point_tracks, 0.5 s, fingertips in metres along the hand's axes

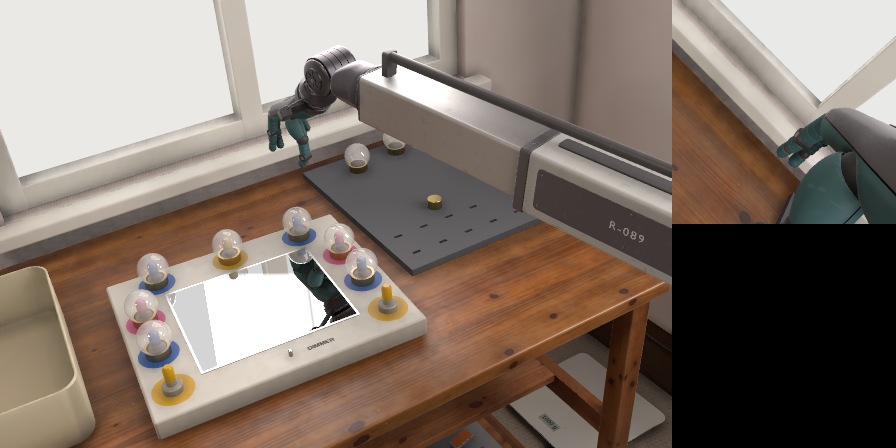R -88 -134 1430, 2 79 61, -64 -46 62, 65, tips 15 8 122, 24 87 123, 6 87 123, -8 31 78, -18 32 70. Base. Camera 1566, -10 -84 -54
0: (284.4, 93.0, 1.357)
1: (301.9, 160.2, 1.404)
2: (274.5, 141.8, 1.456)
3 thumb: (0.015, 0.008, 0.122)
4 index: (0.024, 0.087, 0.123)
5 middle: (0.006, 0.087, 0.123)
6 ring: (-0.008, 0.031, 0.078)
7 little: (-0.018, 0.032, 0.070)
base: (0.000, 0.000, 0.000)

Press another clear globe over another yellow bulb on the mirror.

0: (330.6, 74.5, 1.429)
1: (344.9, 139.2, 1.476)
2: (320.6, 121.0, 1.532)
3 thumb: (0.015, 0.008, 0.121)
